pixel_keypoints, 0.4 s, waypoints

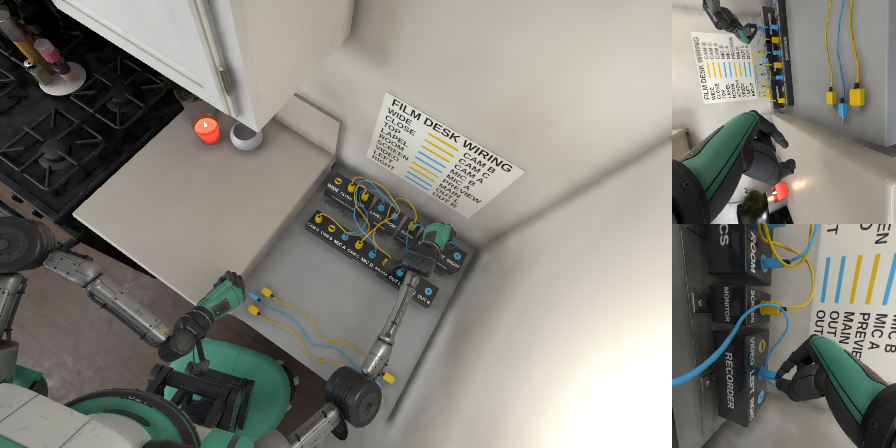R 324 57 1001, 68 27 68, 2 -93 36, 0, tips 13 39 124, 17 55 127, 6 45 63, -10 43 57, -22 41 51. L -280 148 878, -30 -43 85, -94 28 -19, 10, tips 15 -29 124, 15 -64 126, 6 -44 74, -10 -40 66, -21 -39 59. Base. Camera 1028, 8 -35 -93

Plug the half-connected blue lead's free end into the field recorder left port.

R587512500608535498608520502t502489501i498510499m500499512r500498508l501498506 L393628500387585501395582499i500500500m500500500r500499499l500500500 B500500500
